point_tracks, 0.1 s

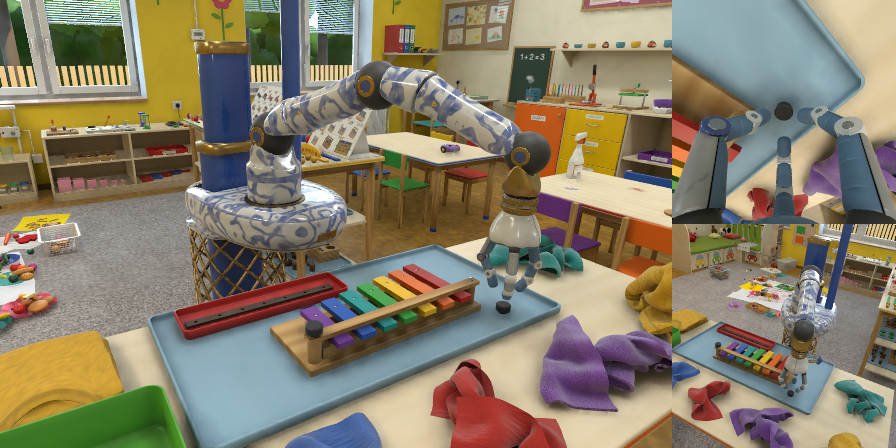R 322 116 878, -1 94 34, 68 26 -69, 36, tips 0 -26 146, 23 13 146, -23 13 146. Base. Camera 466, 1 -94 -34
0: (514.9, 225.0, 0.837)
1: (492.1, 279.6, 0.897)
2: (519.8, 290.1, 0.859)
3: (0.000, -0.026, 0.146)
4: (0.023, 0.013, 0.146)
5: (-0.023, 0.013, 0.146)
base: (0.000, 0.000, 0.000)

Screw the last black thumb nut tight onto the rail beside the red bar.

0: (514.2, 230.7, 0.841)
1: (491.3, 284.9, 0.901)
2: (519.2, 295.3, 0.863)
5: (-0.022, 0.014, 0.146)
